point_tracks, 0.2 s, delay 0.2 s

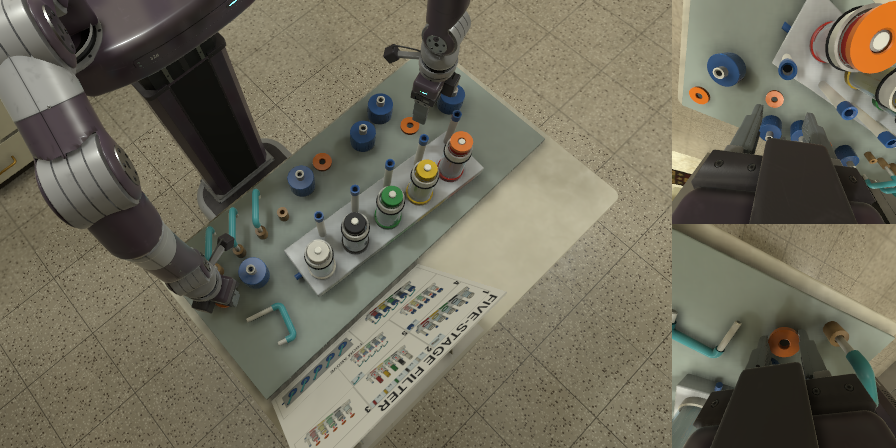R -237 153 986, 4 33 94, -97 -20 12, 41. L 191 -250 988, 4 32 95, -50 83 -26, 58. Base. Camera 1854, -4 -32 -95
0: (204.5, 283.7, 0.873)
1: (235.7, 298.9, 0.982)
2: (208.4, 292.6, 0.989)
10: (435.1, 68.1, 0.874)
11: (417.6, 118.5, 0.978)
12: (434.0, 90.4, 0.998)
base: (0.000, 0.000, 0.000)

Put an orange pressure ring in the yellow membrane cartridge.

0: (220.5, 265.8, 0.803)
1: (250.2, 281.7, 0.914)
2: (224.6, 279.8, 0.918)
10: (418.3, 81.2, 0.962)
11: (404.5, 126.4, 1.065)
12: (418.4, 99.8, 1.086)
